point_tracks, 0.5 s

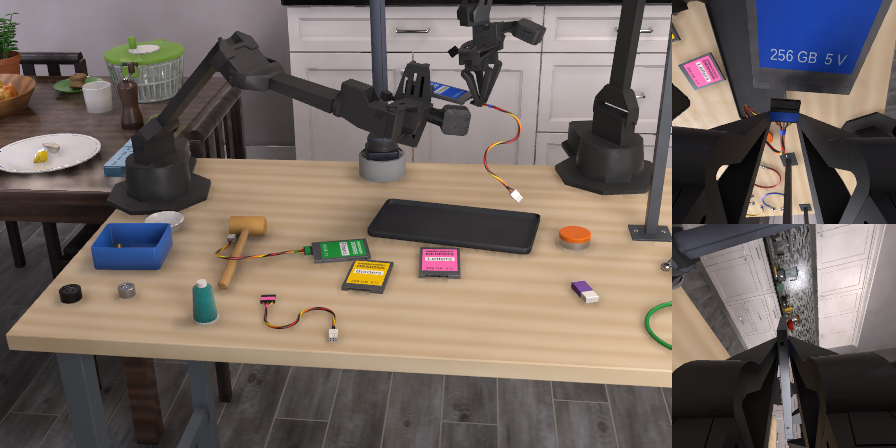R 170 -249 1645, 37 -39 84, 11 -88 -45, 6. L 269 -229 1607, 10 93 36, 45 -36 82, 23. Camera 1534, -4 -90 -44
0: (406.1, 107.9, 1.544)
1: (424.6, 96.7, 1.651)
2: (426.8, 83.5, 1.639)
10: (479.7, 31.5, 1.564)
11: (485.8, 94.8, 1.624)
12: (478.4, 100.4, 1.589)

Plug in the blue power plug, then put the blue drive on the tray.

0: (406.0, 107.8, 1.544)
1: (424.8, 95.6, 1.650)
2: (426.5, 84.7, 1.640)
10: (476.6, 30.9, 1.566)
11: (483.1, 94.5, 1.624)
12: (476.3, 99.5, 1.592)
